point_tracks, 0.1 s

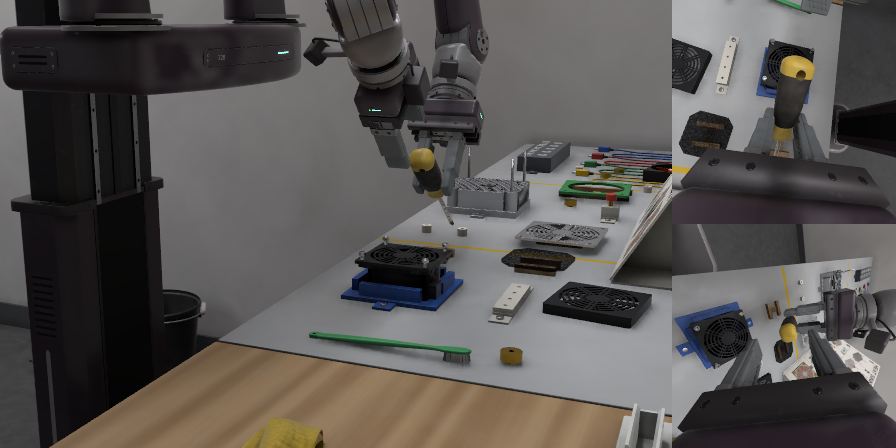R 87 -112 1100, 27 54 80, 28 -83 47, 66. L 135 -56 1204, -22 92 -32, -92 -9 39, 29. Base. Camera 1163, 0 -97 -23
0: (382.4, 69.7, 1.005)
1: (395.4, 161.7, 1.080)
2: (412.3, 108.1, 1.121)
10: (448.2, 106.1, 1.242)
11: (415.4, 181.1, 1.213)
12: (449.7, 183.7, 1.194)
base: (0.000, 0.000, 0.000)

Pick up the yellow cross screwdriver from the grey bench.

0: (382.9, 73.6, 1.011)
1: (395.8, 164.8, 1.086)
2: (412.6, 111.5, 1.126)
10: (439.8, 111.1, 1.238)
11: (414.5, 182.2, 1.191)
12: (428.6, 183.2, 1.183)
